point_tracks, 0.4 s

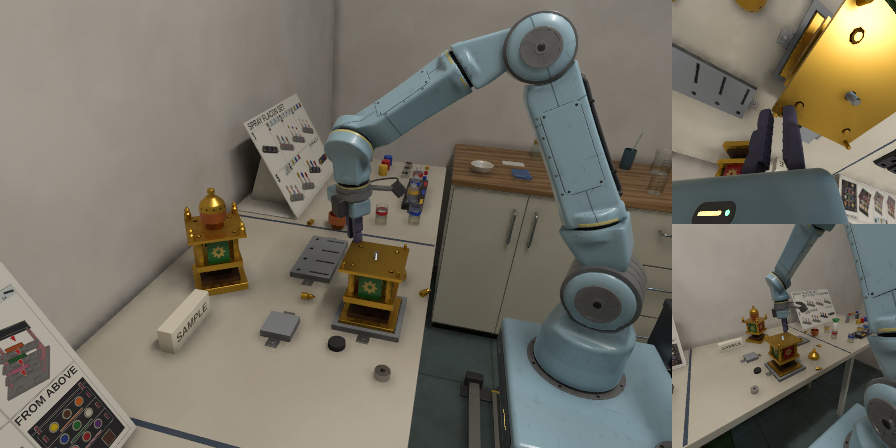R 41 22 903, 7 86 50, 49 41 -77, 12. Base. Camera 590, 3 -89 -46
0: (352.4, 179.5, 0.843)
1: (351.2, 230.8, 0.915)
2: (359.5, 237.6, 0.890)
base: (0.000, 0.000, 0.000)

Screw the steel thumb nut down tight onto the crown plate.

0: (352.6, 177.7, 0.840)
1: (350.3, 228.5, 0.915)
2: (360.8, 236.9, 0.884)
